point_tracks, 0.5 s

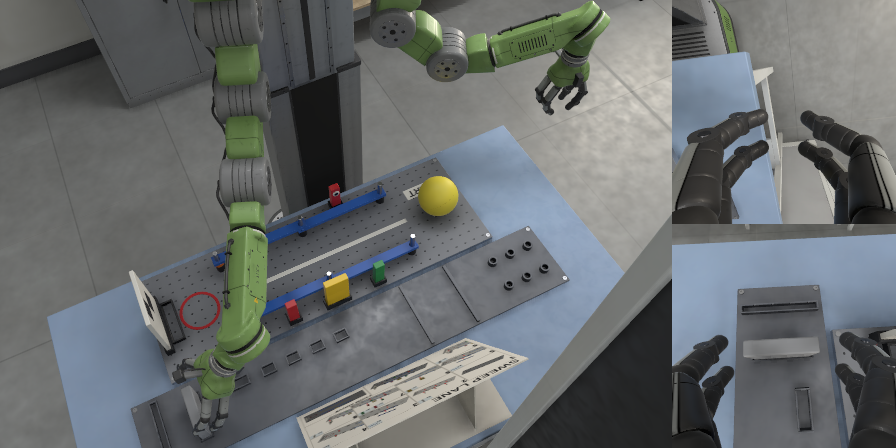R -285 358 1240, -48 62 62, -39 -78 48, 112, tips 18 -64 147, 18 64 147, -18 64 147, -18 -64 147. L 561 -308 1541, 5 52 85, 95 -28 11, 32, tips 18 24 147, 18 -24 146, -18 -24 147, -18 24 146. Base. Camera 1325, -5 -52 -85
0: (216.4, 370.3, 1.165)
1: (204.9, 428.5, 1.208)
2: (186.8, 369.0, 1.272)
3: (0.018, -0.064, 0.147)
4: (0.018, 0.064, 0.147)
5: (-0.018, 0.064, 0.147)
6: (-0.018, -0.064, 0.147)
10: (568.9, 67.0, 1.438)
11: (565.0, 99.2, 1.544)
12: (546.5, 104.4, 1.538)
13: (0.018, 0.024, 0.147)
14: (0.018, -0.024, 0.146)
15: (-0.018, -0.024, 0.147)
16: (-0.018, 0.024, 0.146)
base: (0.000, 0.000, 0.000)

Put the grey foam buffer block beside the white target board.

0: (219.9, 373.3, 1.187)
1: (209.4, 431.8, 1.226)
2: (188.9, 374.5, 1.290)
3: (0.018, -0.063, 0.147)
10: (568.8, 66.9, 1.438)
11: (564.9, 99.1, 1.544)
12: (546.4, 104.3, 1.538)
15: (-0.018, -0.023, 0.146)
16: (-0.018, 0.023, 0.146)
